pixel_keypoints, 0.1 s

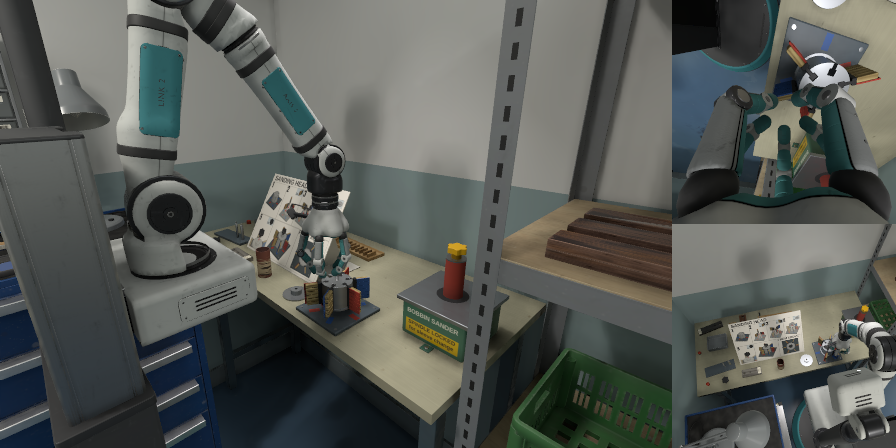R -24 103 841, 0 95 31, 100 -2 4, 36, tips 0 -25 146, 27 -10 146, 16 24 145, -14 20 146, -24 -7 146. Base. Camera 526, -2 -94 -33

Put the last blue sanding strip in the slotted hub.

R489452534476526520501523537t500499500i500501501m500499501r498502500l499499501 B500500500
